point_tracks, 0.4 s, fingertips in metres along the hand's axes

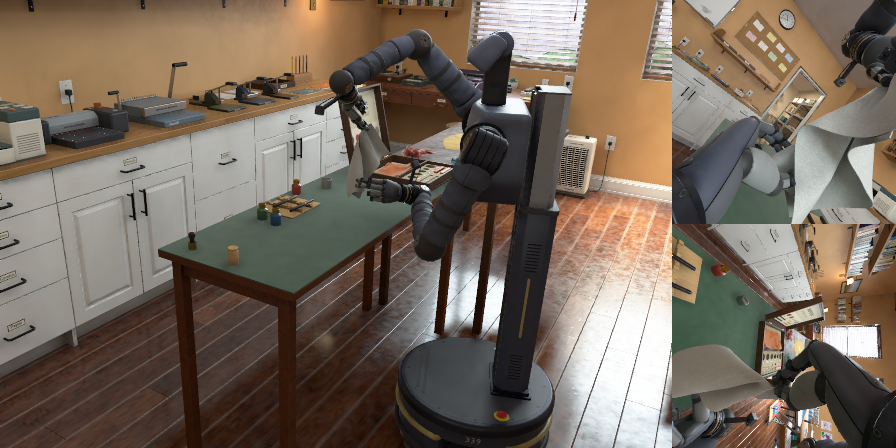R 91 -316 1953, 60 66 46, -28 -36 89, 0, tips 14 38 124, 24 47 125, 7 49 126, -10 42 56, -22 42 51. L 81 -131 1961, -99 -10 14, 14 1 99, 31, tips 15 -24 124, 24 -70 125, 6 -71 125, -10 -40 66, -21 -39 59. Base. Camera 1510, 3 -93 -37
0: (341.2, 97.9, 1.899)
1: (364.1, 126.4, 1.944)
2: (362.1, 125.1, 1.962)
3 thumb: (0.014, 0.038, 0.124)
4 index: (0.024, 0.047, 0.125)
5 middle: (0.007, 0.049, 0.126)
6 ring: (-0.010, 0.042, 0.056)
7 little: (-0.022, 0.042, 0.051)
10: (396.6, 186.1, 1.944)
11: (360.6, 183.5, 1.986)
12: (359.0, 182.3, 1.935)
13 thumb: (0.015, -0.024, 0.124)
14 index: (0.024, -0.070, 0.125)
15 middle: (0.006, -0.071, 0.125)
16 ring: (-0.010, -0.040, 0.066)
17 little: (-0.021, -0.039, 0.059)
base: (0.000, 0.000, 0.000)

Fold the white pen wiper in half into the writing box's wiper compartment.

0: (341.2, 97.8, 1.899)
1: (364.1, 126.4, 1.945)
2: (362.1, 125.1, 1.962)
3 thumb: (0.018, 0.066, 0.111)
4 index: (0.019, 0.034, 0.118)
5 middle: (0.004, 0.033, 0.116)
6 ring: (-0.011, 0.043, 0.056)
7 little: (-0.021, 0.041, 0.051)
10: (396.6, 186.1, 1.943)
11: (360.4, 183.4, 1.980)
12: (359.2, 182.4, 1.941)
13 thumb: (0.015, -0.032, 0.124)
14 index: (0.024, -0.064, 0.125)
15 middle: (0.006, -0.064, 0.125)
16 ring: (-0.010, -0.040, 0.065)
17 little: (-0.021, -0.039, 0.060)
